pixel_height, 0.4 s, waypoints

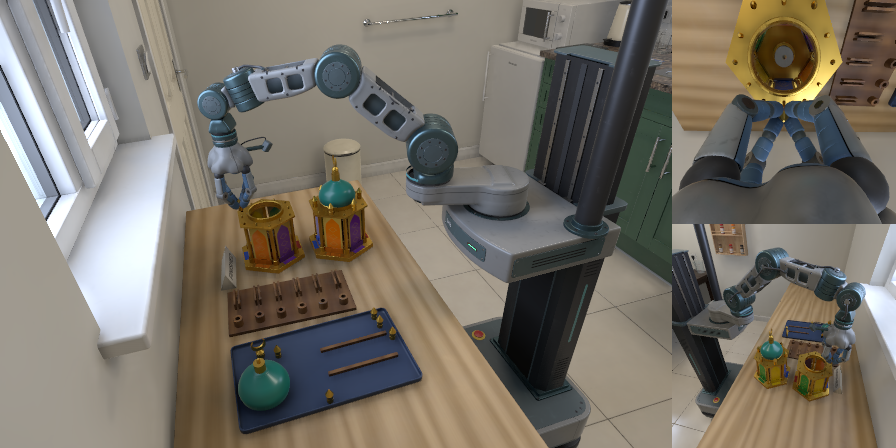R -290 539 990, 1 100 0, -49 0 -87, 10, tips 0 -15 157, 14 0 158, 0 14 157, -14 0 158. Base. Camera 730, -4 54 84, 100 7 0

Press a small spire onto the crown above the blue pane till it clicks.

R238202185500500501490t500511494i481500489m500482490r519500489 B500500500
